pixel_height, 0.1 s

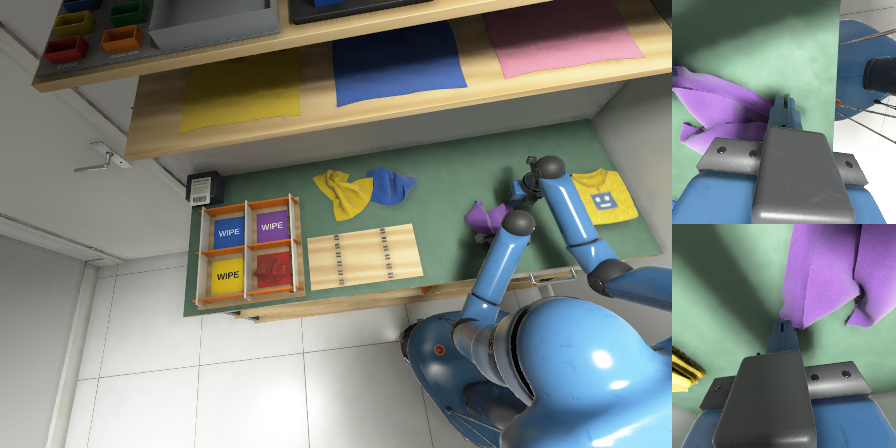R 504 1016 473, -1 100 3, -100 -1 0, 2. L 450 1008 312, 26 96 2, -18 8 -98, 3. Base. Camera 1044, -10 92 38, 99 11 0

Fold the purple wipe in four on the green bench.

R515198050504509501501 L505243055512490503497 B500500500
